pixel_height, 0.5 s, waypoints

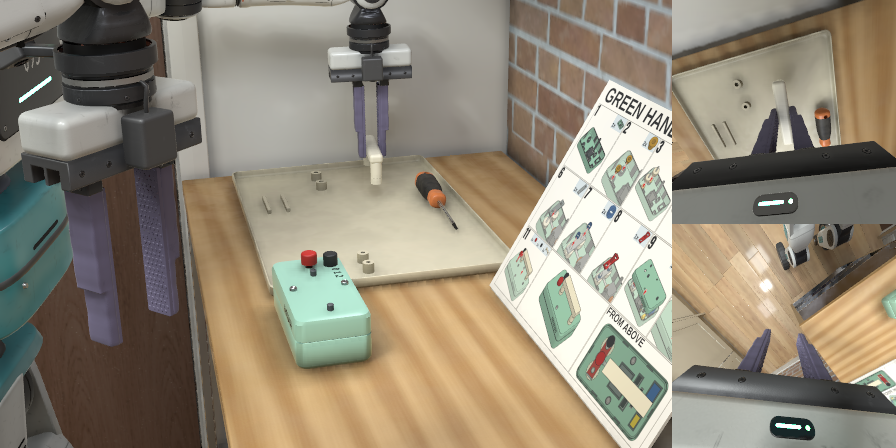R -163 338 712, 0 100 0, 57 0 82, 49. L 41 502 1648, 0 100 0, 100 0 9, 21. Base. Camera 574, -1 36 93, 100 3 0

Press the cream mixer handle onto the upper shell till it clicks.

R134311236 L367110148500499501480 B500500500
